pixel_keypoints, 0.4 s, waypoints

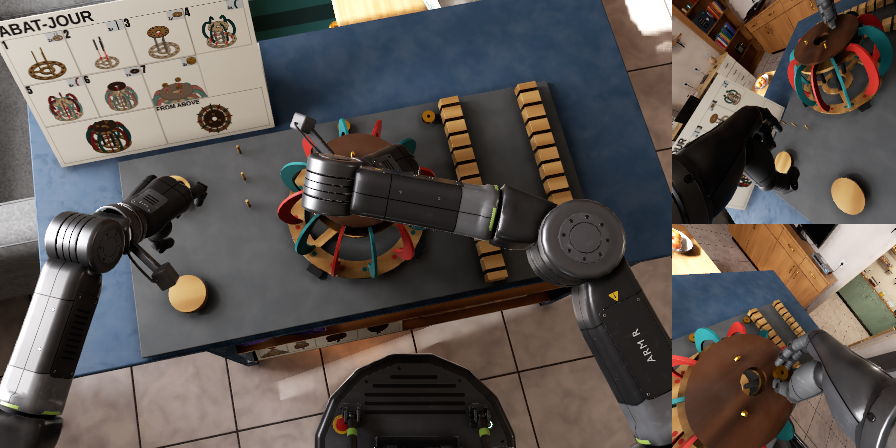R 76 -66 1009, 1 26 97, 84 -52 13, 17, tips 14 30 124, 24 61 125, 6 63 125, -10 43 57, -22 42 51. L -236 -3 992, 1 27 96, -54 81 -22, 41, tips 16 -9 117, 15 -86 118, 6 -43 74, -10 -41 66, -22 -39 59. Base. Camera 1165, -1 -27 -96

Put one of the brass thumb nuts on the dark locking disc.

R552396500539452498553421502t499498500i500502500m500503500r500500499l501500500 L329461500337522499361471500t501499499i500500500m500500499r500500500l500500500 B500500500
